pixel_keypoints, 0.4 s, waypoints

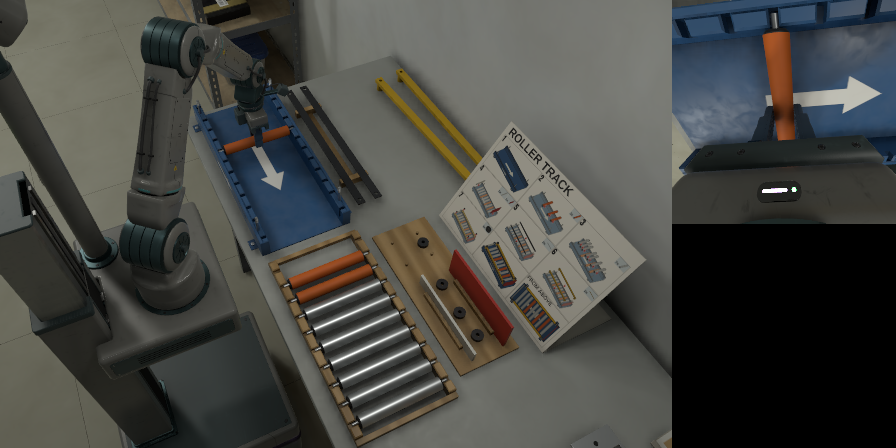R -217 -234 1592, 0 61 79, 43 72 -55, 27. Base. Camera 1967, 0 -61 -79

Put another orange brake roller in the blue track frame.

R415319498416359501424381495 B500500500
